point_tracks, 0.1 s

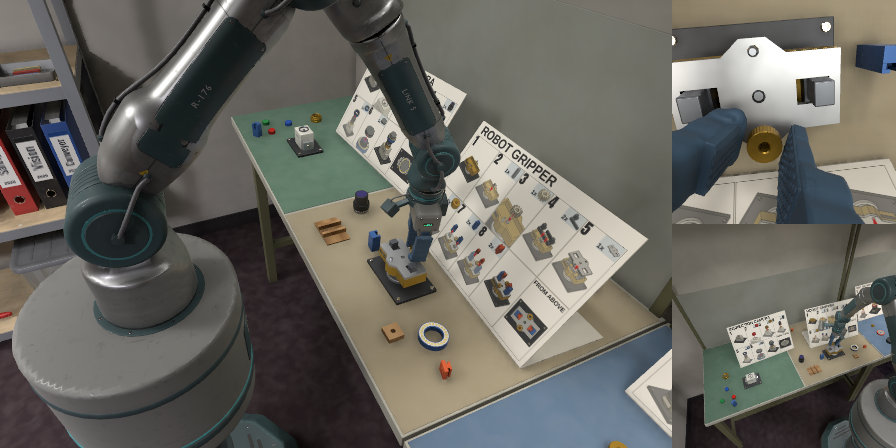R 168 42 944, 0 68 73, -2 -73 68, 27. Base. Camera 706, 0 -77 -63
0: (422.0, 202.7, 0.856)
1: (415.4, 251.4, 0.929)
2: (412.3, 234.5, 0.960)
base: (0.000, 0.000, 0.000)

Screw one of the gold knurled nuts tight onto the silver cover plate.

0: (422.6, 202.1, 0.857)
1: (417.4, 250.5, 0.929)
2: (403.9, 235.7, 0.956)
